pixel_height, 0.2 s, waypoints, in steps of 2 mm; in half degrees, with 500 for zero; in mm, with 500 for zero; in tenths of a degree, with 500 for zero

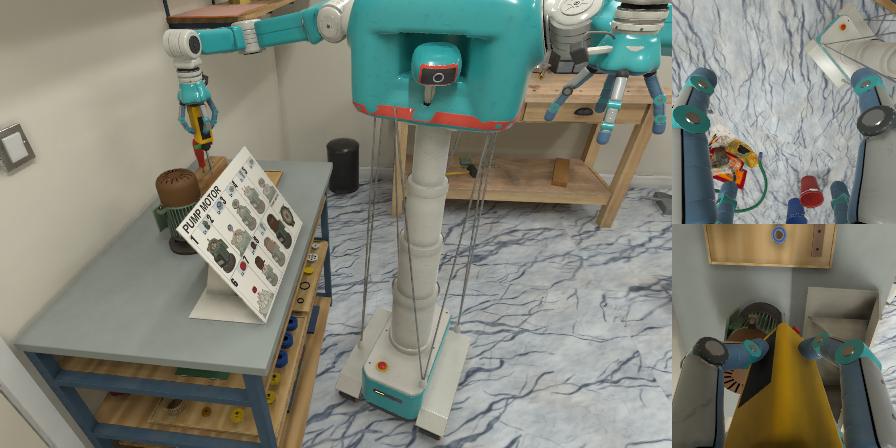R -385 381 1050, 0 100 0, 65 0 -76, 35, tips 0 -25 122, 24 0 122, 0 24 122, -24 0 122. L 408 223 597, 0 100 0, -89 0 46, 126, tips 0 73 123, 73 0 123, 0 -73 123, -73 0 123. Base. Camera 1528, -2 56 83, 100 3 0

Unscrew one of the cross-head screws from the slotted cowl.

R197131577499486500486t500524487i466500477m500466478r534500477 L601120652500500500500 B500500500
